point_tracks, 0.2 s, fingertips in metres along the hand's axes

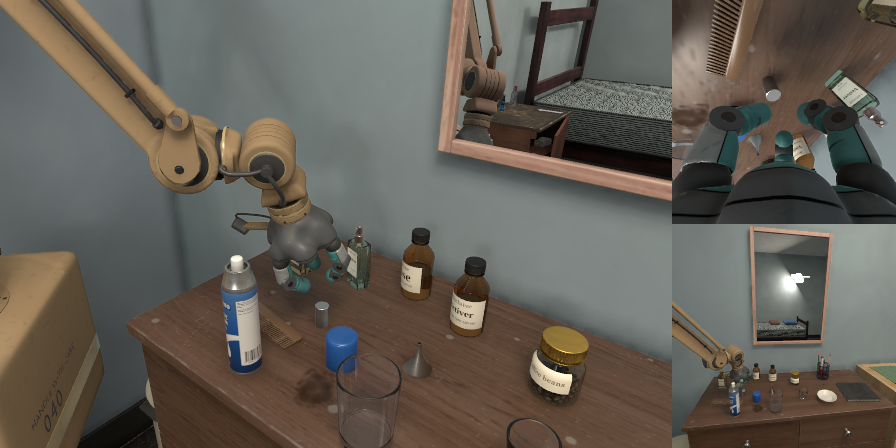R -32 73 770, 25 75 61, 72 -56 40, 33, tips 0 -27 120, 23 13 119, -23 14 119. Camera 501, 1 -90 -43
0: (290.8, 210.9, 0.697)
1: (301.7, 280.5, 0.759)
2: (326.9, 260.0, 0.780)
3 thumb: (0.000, -0.027, 0.120)
4 index: (0.023, 0.013, 0.119)
5 middle: (-0.023, 0.014, 0.119)

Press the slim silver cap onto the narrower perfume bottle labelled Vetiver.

0: (292.9, 222.8, 0.700)
1: (303.5, 291.4, 0.762)
2: (329.3, 270.7, 0.783)
3 thumb: (0.000, -0.027, 0.119)
4 index: (0.024, 0.014, 0.119)
5 middle: (-0.024, 0.014, 0.119)
